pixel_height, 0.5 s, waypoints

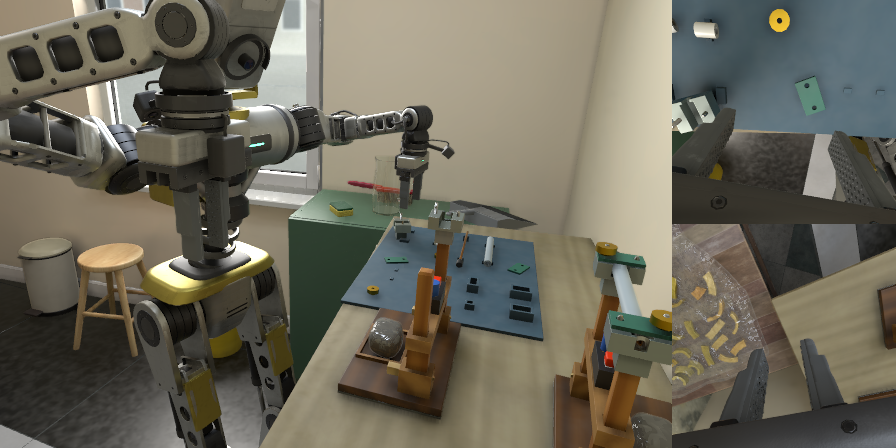R -133 191 463, 0 100 0, 44 0 90, 29. L 201 363 1190, -1 100 0, -48 0 -88, 81. Base. Camera 532, 1 34 94, 100 -2 0

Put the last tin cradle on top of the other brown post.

R205240342 L401204111501443499501
